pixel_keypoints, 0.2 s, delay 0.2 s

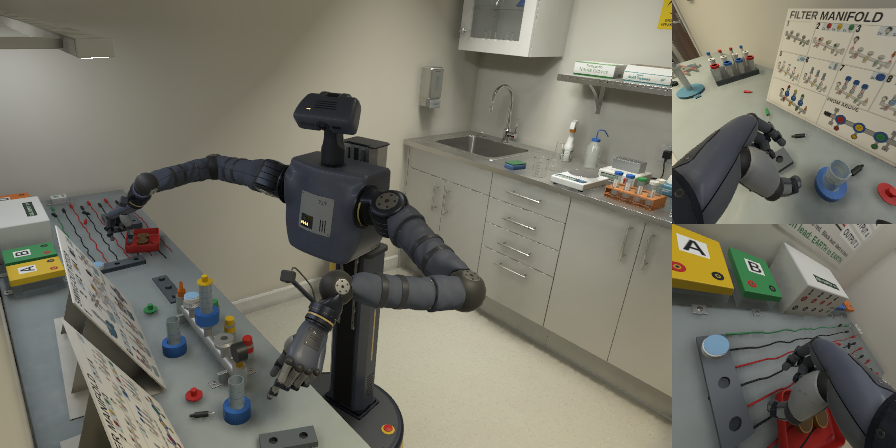R -707 47 1732, -4 92 38, -97 -12 19, 31, tips 14 15 124, 15 78 125, 6 44 74, -10 40 66, -21 40 59. L -122 309 1031, -58 76 30, -1 -37 93, 32, tips 15 -15 124, 15 -79 126, 7 -43 74, -10 -40 66, -21 -39 59. Base. Camera 793, 4 -93 -38

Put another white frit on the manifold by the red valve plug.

R258482446270538442258531454t500500500i500500500m500500500r500500499l500499500 L472670500438721500436747500t500500500i500500500m500500500r500500500l500500500 B500500500
